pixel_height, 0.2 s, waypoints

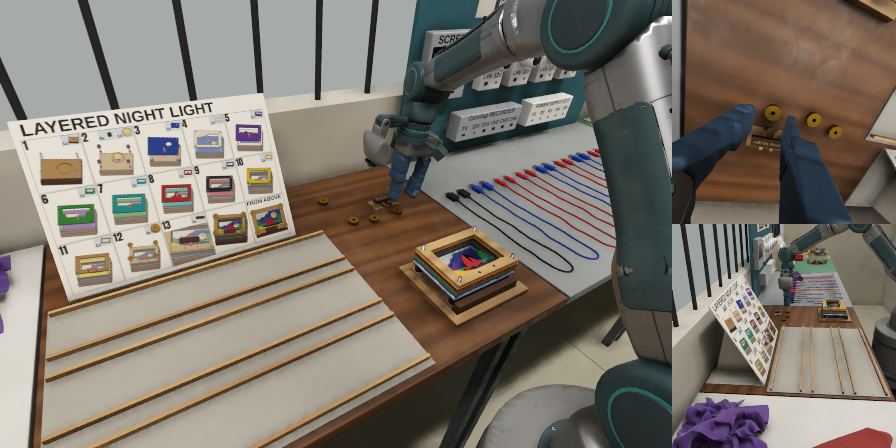R 160 447 744, -13 99 -7, -86 -15 -48, 37. Base. Camera 503, 3 59 81, 100 -5 0

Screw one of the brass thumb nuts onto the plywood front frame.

R394199042 B500500500
